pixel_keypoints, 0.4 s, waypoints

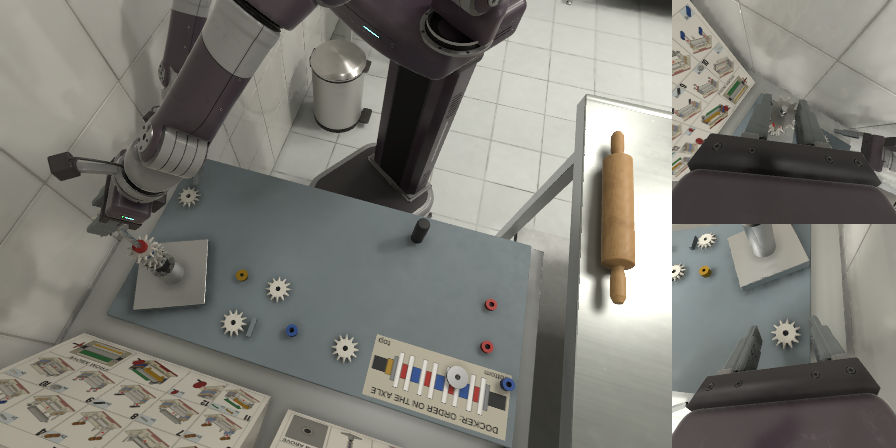R -358 -108 901, -9 95 29, -99 -10 4, 67. L -358 -13 596, -73 36 58, -10 -90 43, 35. Base. Camera 849, 1 -42 -91

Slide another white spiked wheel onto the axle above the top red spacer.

R344350500 L318467592287489579283529585 B500501500
